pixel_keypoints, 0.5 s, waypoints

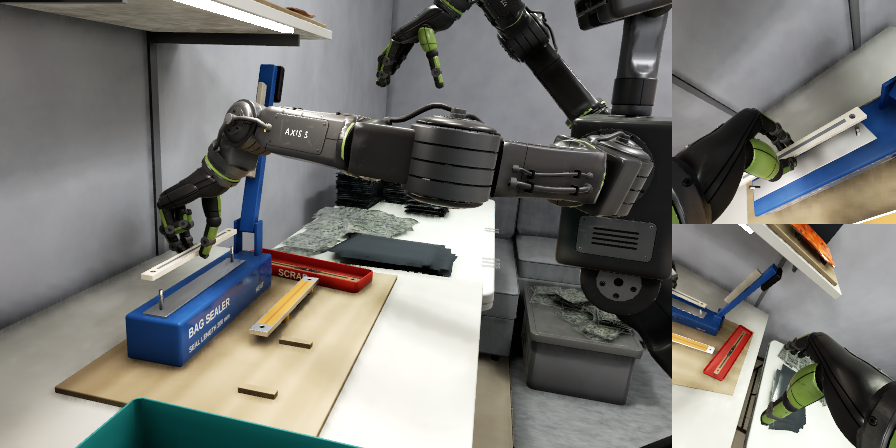R 140 -273 1008, -4 97 25, -87 -16 46, 96, tips 15 -12 123, 21 106 124, 4 106 125, -13 107 122, -28 104 102. L -221 36 819, -6 95 30, 97 13 -23, 13, tips 16 -29 125, 24 -56 126, 6 -57 125, -10 -42 56, -22 -42 51. Base. Camera 385, 4 -97 -25

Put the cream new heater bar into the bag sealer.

R577186500t500500500 L362433501370548502358545498t504476492i497515494m499507497r500500500l501501501 B500500500
